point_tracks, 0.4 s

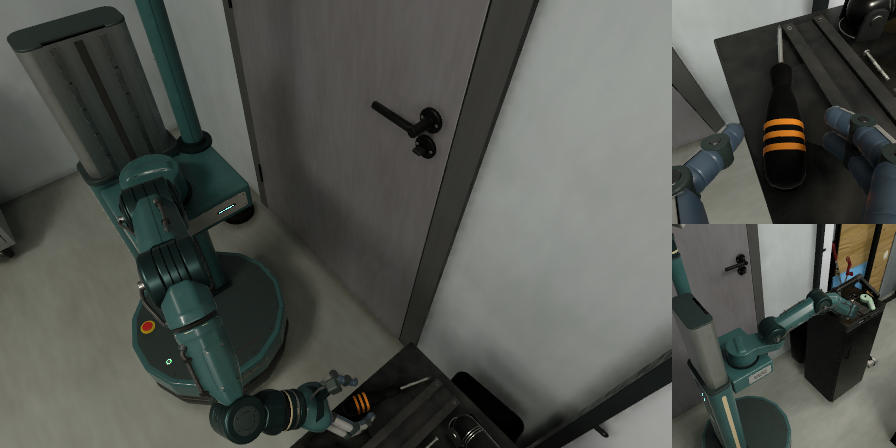R 40 311 752, 81 14 57, 32 71 -62, 52, tips 0 -34 122, 10 33 123, -10 32 123. Camera 1594, 0 -64 -77
0: (299.1, 407.1, 0.684)
1: (350.5, 380.3, 0.775)
2: (365.0, 420.1, 0.730)
3: (0.000, -0.034, 0.122)
4: (0.010, 0.033, 0.123)
5: (-0.010, 0.032, 0.123)

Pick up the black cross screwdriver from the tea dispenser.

0: (291.6, 415.4, 0.691)
1: (347.9, 379.6, 0.769)
2: (363.3, 419.7, 0.726)
3: (0.000, -0.034, 0.121)
5: (-0.010, 0.033, 0.123)
